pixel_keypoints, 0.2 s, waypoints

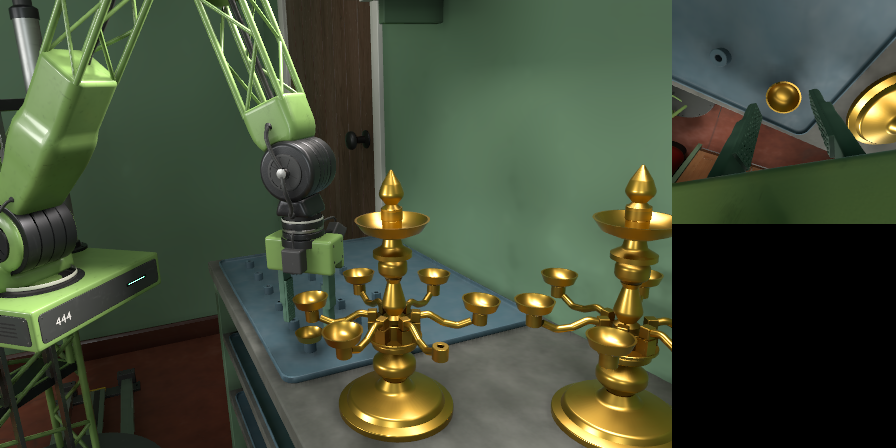R -43 152 820, 5 97 25, 92 6 -40, 59. Base. Camera 1170, -5 -97 -25

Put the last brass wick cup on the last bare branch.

R468544504 B500500500
